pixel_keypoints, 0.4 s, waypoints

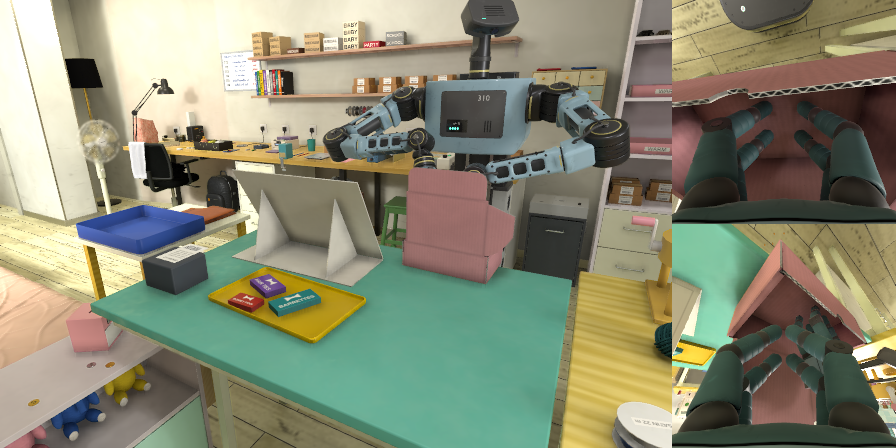R 277 -33 1197, 10 98 -19, 99 -8 10, 3, tips 19 -10 131, 19 9 131, -19 10 131, -19 -11 132. L 351 83 1166, -8 95 31, 72 27 -63, 25, tips 18 21 132, 19 -20 131, -19 -20 131, -19 20 131. Base. Camera 493, -3 -95 -32

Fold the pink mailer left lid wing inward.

R599425476595487494607486489t500495500i500506500m500505500r500496500 L647451465635515478628508471t500489499i500507500m500509500r500491500 B500500500
